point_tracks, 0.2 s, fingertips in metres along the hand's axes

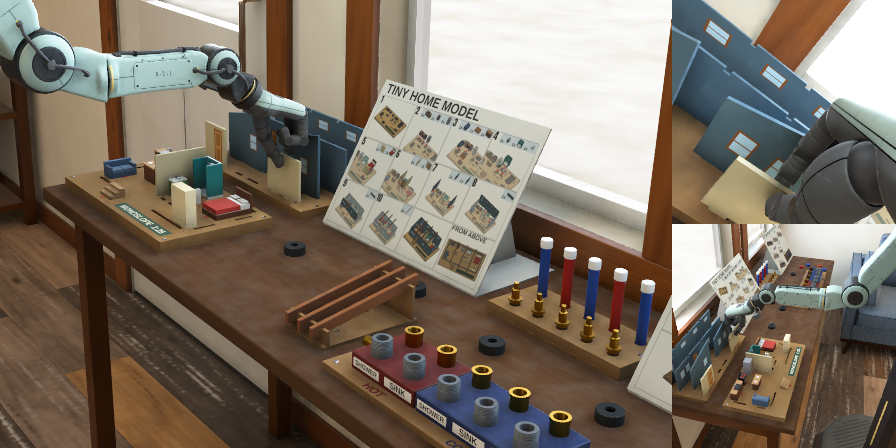R -104 -133 2137, 11 89 44, 81 -34 48, 0, tips 20 46 148, 23 66 150, 8 53 84, -13 48 75. Base. Camera 721, 2 -93 -36
0: (274.3, 99.4, 2.084)
1: (278.4, 157.8, 2.132)
2: (286.8, 154.7, 2.141)
3 thumb: (0.020, 0.046, 0.148)
4 index: (0.023, 0.066, 0.150)
5 middle: (0.008, 0.053, 0.084)
6 ring: (-0.013, 0.048, 0.075)
base: (0.000, 0.000, 0.000)

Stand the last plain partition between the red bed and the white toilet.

0: (274.3, 94.6, 2.081)
1: (278.5, 153.2, 2.129)
2: (286.8, 150.1, 2.138)
3 thumb: (0.020, 0.054, 0.146)
4 index: (0.024, 0.057, 0.147)
5 middle: (0.008, 0.053, 0.080)
6 ring: (-0.013, 0.049, 0.072)
